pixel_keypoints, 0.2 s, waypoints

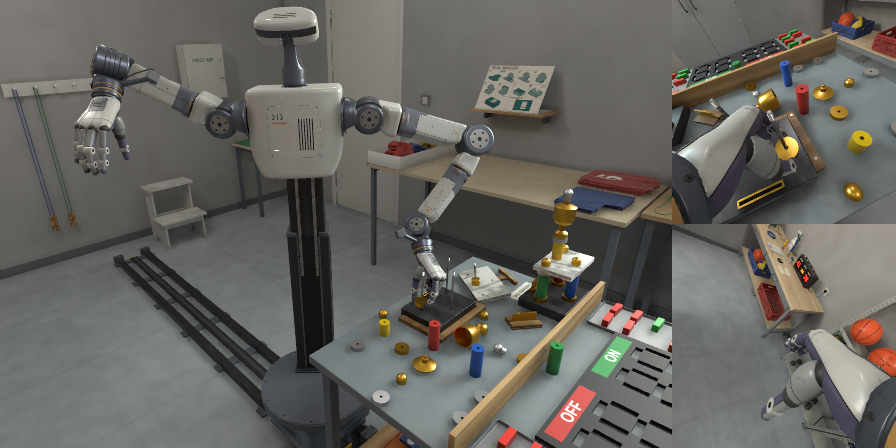R -493 -140 960, 3 92 39, -2 39 -92, 96, tips 15 -12 123, 21 106 124, 4 106 125, -13 107 122, -28 104 102. L 253 223 1277, -29 95 12, -63 -28 72, 21, tips 16 -22 125, 16 -71 125, 6 -45 63, -10 -43 56, -22 -42 51. Base. Camera 775, -3 -92 -38

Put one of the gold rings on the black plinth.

R266324500 L596563506581617502587622511t500485497i502514497m500501501r500500500l500500500 B500500500
